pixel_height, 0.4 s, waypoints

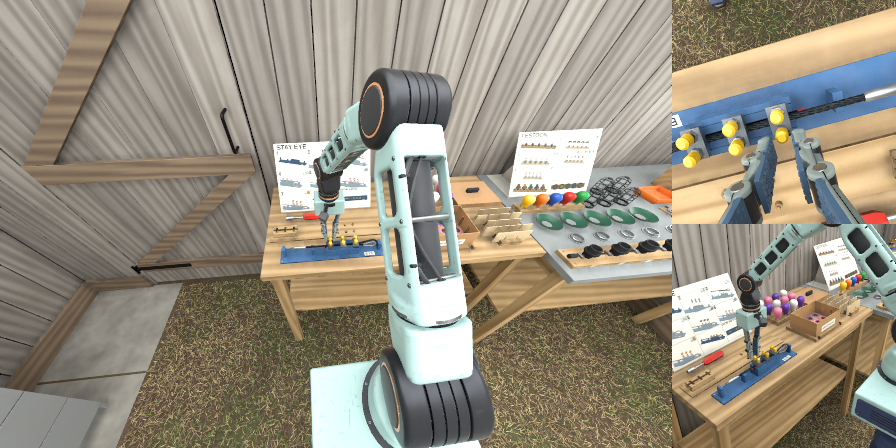R -23 627 545, 0 100 1, -100 0 -9, 19. Base. Camera 725, 0 73 69, 100 0 0

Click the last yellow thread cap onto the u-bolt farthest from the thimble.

R328217167500500500521
